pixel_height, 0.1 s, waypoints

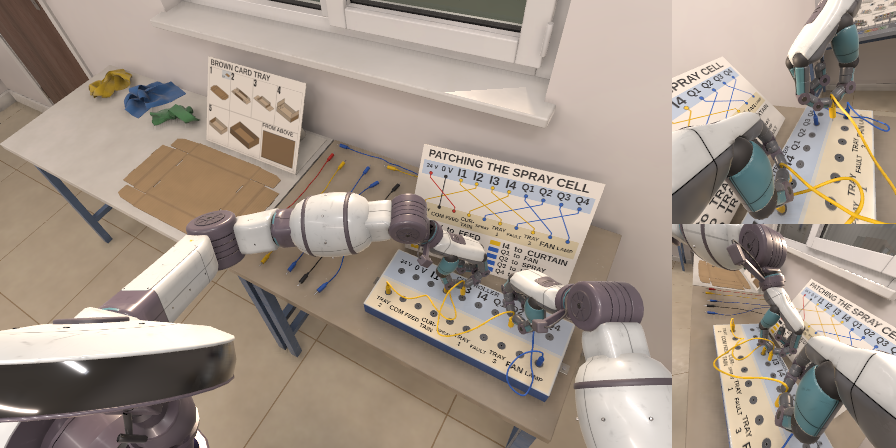R 253 935 445, -18 98 -7, -20 3 98, 0, tips 24 45 134, 28 65 136, 9 56 78. L 172 983 556, 3 97 -24, -98 -2 -21, 0, tips 24 -45 134, 28 -65 136, 9 -56 79. Base. Camera 1084, -11 78 62, 99 14 0

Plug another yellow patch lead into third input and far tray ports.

R512316149501500500500t501504498i501496498m500500500 L463286093500498500501t500494497i501506497m500501501 B499500500
